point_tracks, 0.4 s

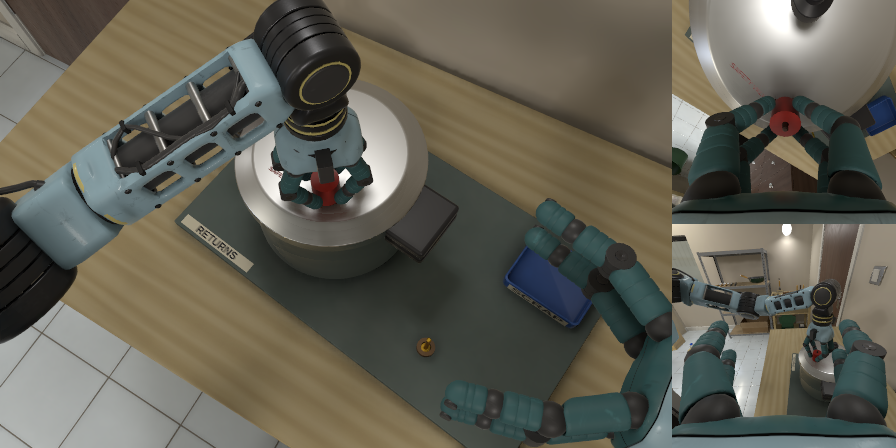R 109 56 375, -86 -42 30, 51 -78 36, 112, tips 19 -66 131, 19 66 131, -19 66 131, -19 -66 131. L -13 -46 670, 4 40 92, 98 -19 4, 17, tips 19 16 131, 19 -17 131, -19 -13 131, -19 15 132. Base. Camera 807, -5 -40 -92
0: (709.5, 410.4, 0.339)
1: (464.1, 405.2, 0.351)
2: (549.7, 229.4, 0.399)
3: (0.019, -0.066, 0.131)
4: (0.019, 0.066, 0.131)
5: (-0.019, 0.066, 0.131)
6: (-0.019, -0.066, 0.131)
10: (315.3, 122.8, 0.560)
11: (339.3, 179.0, 0.671)
12: (307.1, 185.3, 0.669)
13: (0.019, 0.016, 0.131)
14: (0.019, -0.017, 0.131)
15: (-0.019, -0.013, 0.131)
16: (-0.019, 0.015, 0.132)
base: (0.000, 0.000, 0.000)

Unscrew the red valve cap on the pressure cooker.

0: (709.7, 410.4, 0.338)
1: (464.2, 405.2, 0.351)
2: (549.8, 229.4, 0.398)
10: (315.3, 122.9, 0.560)
11: (335.6, 179.8, 0.670)
12: (310.9, 184.6, 0.669)
13: (0.019, 0.012, 0.130)
14: (0.019, -0.010, 0.129)
15: (-0.019, -0.005, 0.129)
16: (-0.019, 0.005, 0.131)
